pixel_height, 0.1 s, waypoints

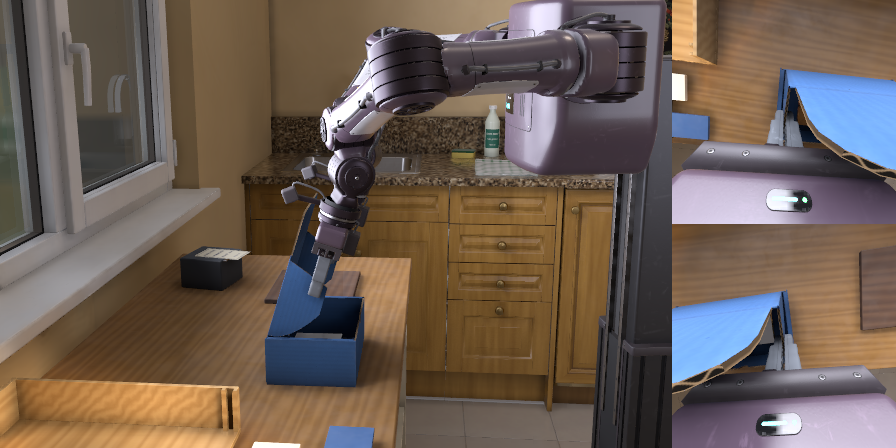R -15 415 1521, -29 96 3, 14 1 99, 2. L -38 415 1311, -29 96 3, 8 0 100, 2. Base. Camera 588, 0 23 97, 100 1 0

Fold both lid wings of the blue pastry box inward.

R336262158502500516498 L322296158503500517498 B500500500
